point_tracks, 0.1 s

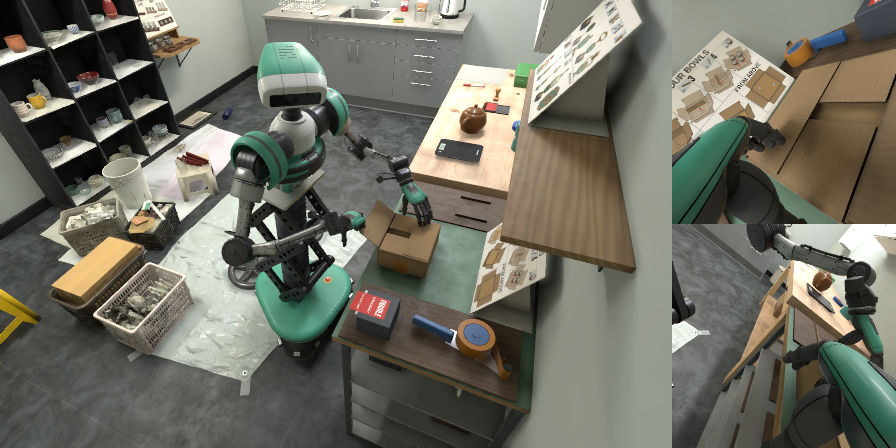R 60 29 1424, 16 58 80, 49 -75 45, 96, tips 15 -12 123, 24 106 124, 6 106 125, -10 40 66, -21 39 60. L 306 -23 1487, 14 85 51, -45 -40 80, 96, tips 16 12 123, 21 -99 126, 5 -105 125, -13 -107 122, -28 -105 102. Base. Camera 1930, -4 -74 -67
0: (346.6, 211.5, 1.328)
1: (343.6, 242.6, 1.398)
2: (358.0, 219.4, 1.450)
3: (0.015, -0.012, 0.123)
4: (0.024, 0.106, 0.124)
5: (0.006, 0.106, 0.125)
6: (-0.010, 0.040, 0.066)
7: (-0.021, 0.039, 0.060)
10: (411.2, 190.1, 1.426)
11: (403.8, 211.7, 1.533)
12: (421.7, 223.1, 1.440)
13: (0.016, 0.012, 0.123)
14: (0.021, -0.099, 0.126)
15: (0.005, -0.105, 0.125)
16: (-0.013, -0.107, 0.122)
17: (-0.028, -0.105, 0.102)
base: (0.000, 0.000, 0.000)

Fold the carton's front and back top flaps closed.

0: (354.4, 210.0, 1.308)
1: (351.1, 241.7, 1.378)
2: (365.5, 218.2, 1.430)
7: (-0.021, 0.039, 0.059)
10: (411.0, 191.0, 1.428)
11: (403.4, 212.2, 1.536)
12: (421.1, 224.0, 1.444)
13: (0.016, 0.013, 0.123)
14: (0.021, -0.092, 0.127)
15: (0.004, -0.105, 0.126)
